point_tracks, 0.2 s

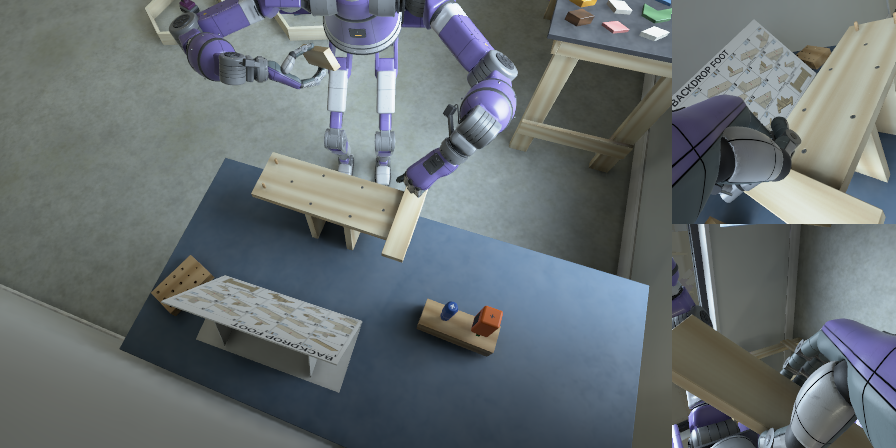R -52 -442 1160, 79 -61 0, 53 69 50, 48, tips 15 16 124, 21 79 125, 4 79 125, -13 79 121. L 192 -90 1063, -3 38 92, 86 -46 22, 0, tips 39 -80 88, 21 -43 64, 5 -40 64, -10 -38 59. Base. Camera 1194, -8 -41 -91
0: (279.8, 84.8, 1.159)
1: (308.1, 45.8, 1.143)
2: (322.3, 68.1, 1.176)
3: (0.015, 0.016, 0.124)
4: (0.021, 0.079, 0.125)
5: (0.004, 0.079, 0.125)
6: (-0.013, 0.079, 0.121)
10: (424.3, 161.0, 0.952)
11: (416.9, 184.5, 1.065)
12: (410.1, 188.1, 1.060)
13: (0.039, -0.080, 0.088)
14: (0.021, -0.043, 0.064)
15: (0.005, -0.040, 0.064)
16: (-0.010, -0.038, 0.059)
base: (0.000, 0.000, 0.000)

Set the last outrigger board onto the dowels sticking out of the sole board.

0: (276.7, 88.1, 1.139)
1: (304.9, 52.7, 1.153)
2: (316.3, 70.2, 1.174)
3: (0.016, 0.050, 0.114)
4: (0.021, 0.058, 0.121)
5: (0.004, 0.066, 0.122)
6: (-0.013, 0.074, 0.121)
10: (419.9, 173.7, 0.964)
11: (417.7, 196.4, 1.075)
12: (411.2, 200.5, 1.072)
13: (0.038, -0.083, 0.085)
14: (0.021, -0.042, 0.064)
